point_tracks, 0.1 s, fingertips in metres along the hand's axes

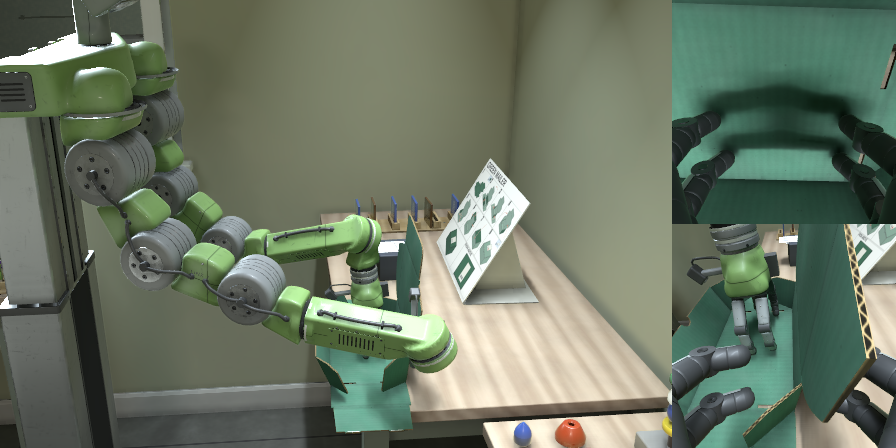R 133 217 1433, -7 9 99, 100 -1 7, 46, tips 18 -31 131, 18 32 131, -18 31 131, -18 -31 131. L 80 258 1629, 12 93 34, -4 -34 94, 93, tips 18 51 146, 18 -58 145, -18 -50 147, -18 50 147. Base. Camera 1599, -2 -94 -34
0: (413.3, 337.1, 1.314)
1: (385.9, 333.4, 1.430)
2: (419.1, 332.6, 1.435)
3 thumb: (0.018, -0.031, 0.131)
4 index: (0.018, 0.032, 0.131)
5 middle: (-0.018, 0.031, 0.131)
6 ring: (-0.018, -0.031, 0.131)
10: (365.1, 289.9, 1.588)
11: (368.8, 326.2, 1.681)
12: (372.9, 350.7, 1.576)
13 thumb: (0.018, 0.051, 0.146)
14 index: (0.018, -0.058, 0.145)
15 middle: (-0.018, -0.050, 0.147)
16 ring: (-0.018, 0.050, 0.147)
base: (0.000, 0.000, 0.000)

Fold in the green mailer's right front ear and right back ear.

0: (413.6, 337.3, 1.315)
1: (386.5, 333.5, 1.431)
2: (418.8, 332.8, 1.436)
3 thumb: (0.018, -0.030, 0.130)
4 index: (0.018, 0.030, 0.130)
5 middle: (-0.018, 0.031, 0.130)
6 ring: (-0.018, -0.031, 0.130)
10: (363.8, 294.1, 1.593)
11: (367.8, 331.4, 1.680)
12: (371.3, 352.8, 1.589)
14 index: (0.018, -0.053, 0.147)
15 middle: (-0.018, -0.051, 0.147)
16 ring: (-0.018, 0.051, 0.147)
